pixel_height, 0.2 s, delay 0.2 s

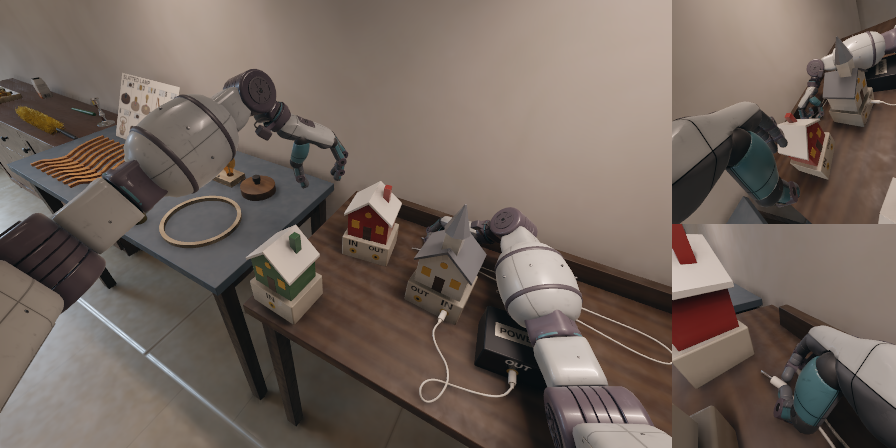R 287 696 700, -54 84 -8, -15 0 99, 0, tips 24 41 133, 28 69 135, 9 55 81. L -38 423 685, 8 99 6, -94 10 -34, 62, tips 21 -16 153, 30 -99 154, 6 -99 154. Base. Camera 702, 0 64 76, 100 0 0

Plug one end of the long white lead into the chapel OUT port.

R428250005500500500501t500499500i500501500m500500500 L320176278t500500500i500500500m500500500
